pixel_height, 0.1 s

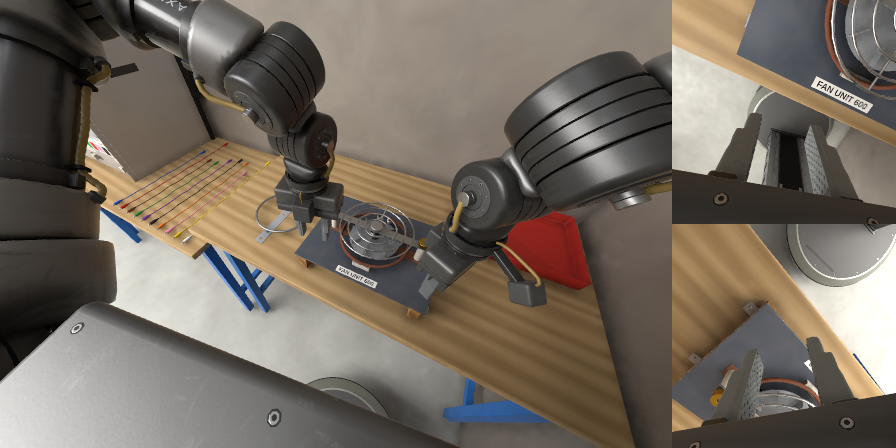R 175 361 180, 1 100 0, -82 0 -58, 40. L -45 361 297, 0 100 0, 97 0 -26, 40. Base. Head 18 49. Camera 592, 0 75 66, 100 0 0

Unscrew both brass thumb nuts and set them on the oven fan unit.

R437283231500500500500 L314231232500500500501 B501500512
